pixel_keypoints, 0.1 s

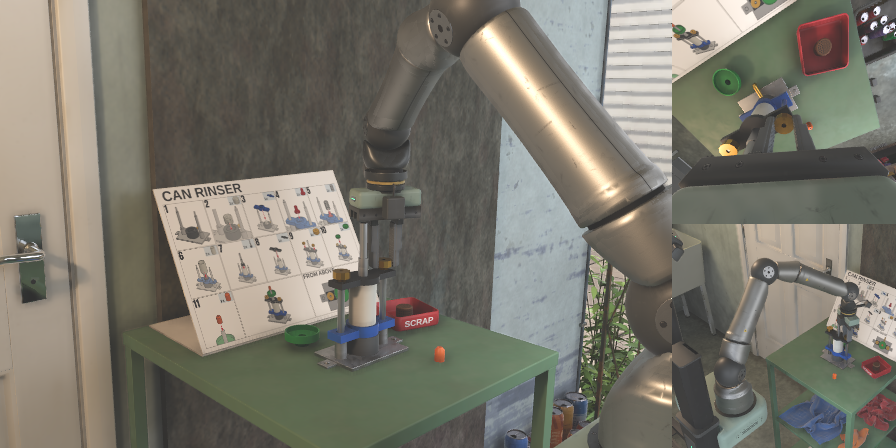R 80 60 1162, -1 98 21, 94 -6 32, 25. Camera 450, 1 -98 -20

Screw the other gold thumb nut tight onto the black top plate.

R548449501531555499562551502
